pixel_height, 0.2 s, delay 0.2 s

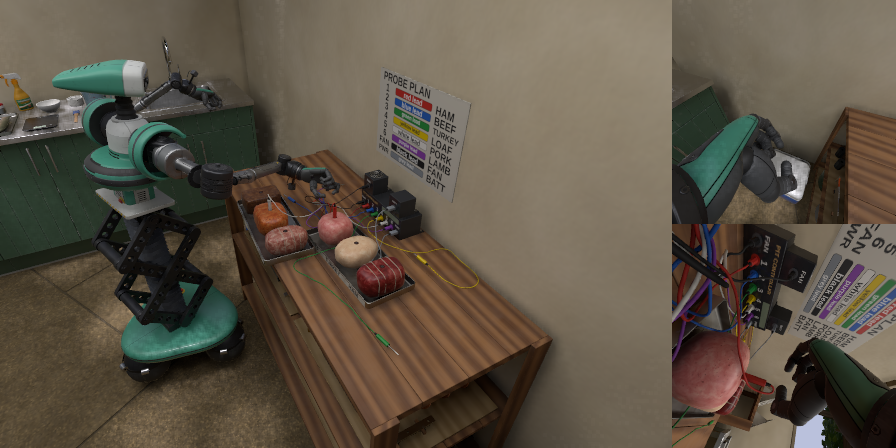R -25 735 1220, 41 30 -86, 91 -9 40, 12, tips 18 28 106, 17 66 107, 6 43 74, -10 40 66, -21 39 60. L -578 661 1912, 53 81 -25, -39 -3 -92, 11, tips 18 -29 106, 17 -66 108, 6 -44 74, -10 -40 66, -22 -40 59. Base. Camera 905, 0 57 82, 100 0 0

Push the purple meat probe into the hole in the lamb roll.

R328177231529518491499t500500500i500500500m500500500r500500500l500500500 L217109244500500500501i500500500m500500500r500500500l500500500 B500500500
